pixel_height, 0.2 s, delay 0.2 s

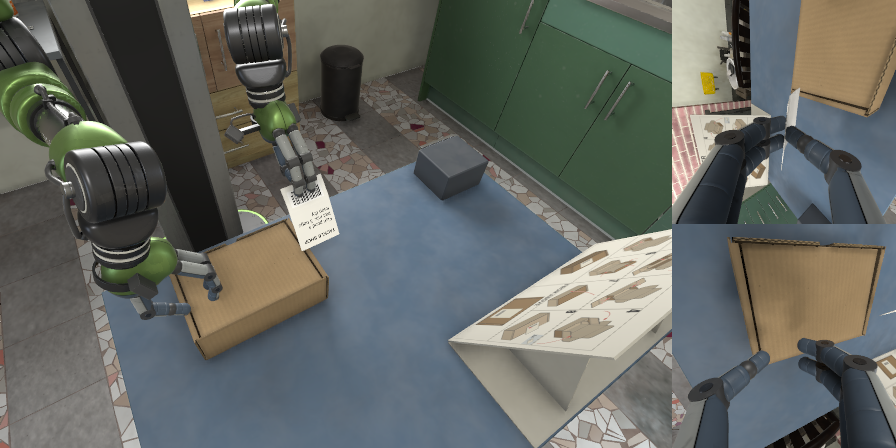R -193 513 282, 35 93 13, 79 -37 49, 30, tips 0 -24 145, 12 23 146, -12 23 146. L -42 450 460, 41 65 -64, -33 76 56, 0, tips 0 8 144, 12 -5 146, -12 -4 146. Base. Camera 640, 2 77 64, 100 -3 0

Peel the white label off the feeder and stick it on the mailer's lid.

R194297127500500500501t500500500i500500500m500500500 L235212182475500487500t500493497i500508496m500509495
